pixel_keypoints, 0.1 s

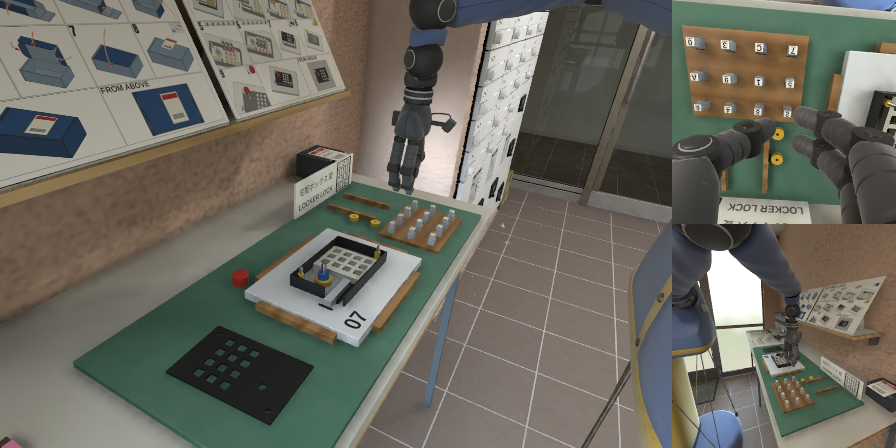R 160 -96 1004, -5 89 46, -48 38 -79, 16, tips 0 -20 177, 15 18 178, -15 18 178. Base. Camera 522, 6 -89 -46

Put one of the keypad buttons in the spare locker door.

R577360504574433506566441501t500500500i500500500m500500500 B500500500
